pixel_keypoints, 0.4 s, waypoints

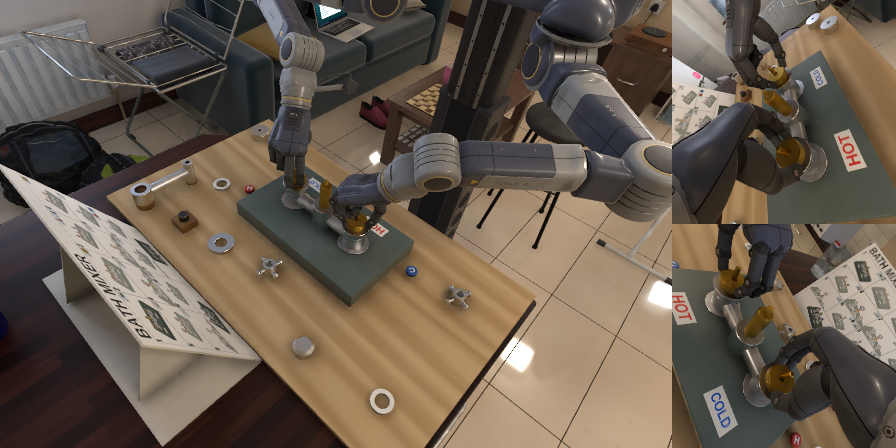R -80 -103 893, -8 69 72, -12 71 -69, 33, tips 11 24 123, 25 70 125, 6 73 125, -10 40 63, -21 39 57. L 41 -9 818, -9 67 74, 84 44 -31, 32, tips 19 -24 124, 23 -72 125, 5 -71 125, -10 -40 63, -21 -39 56. Base. Camera 713, 7 -68 -73

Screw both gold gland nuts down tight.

R462352499465419492456432507t511536486i497482495m499481493r500500496l500500497 L528421501526501499514483503t498465486i499520495m501518493r500500496l500500497
